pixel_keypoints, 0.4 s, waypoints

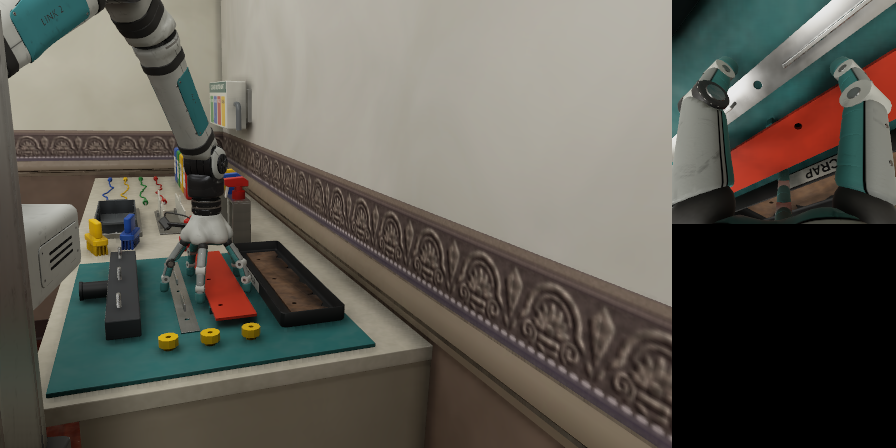R -270 122 1105, -3 97 23, 93 -5 36, 158, tips 0 -88 147, 84 -27 147, 52 71 146, -52 71 146, -83 -27 147. Camera 411, 3 -97 -23

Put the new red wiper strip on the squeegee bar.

R371502499332590502411580497t500510500i490503500m493491500r507491500l510503500
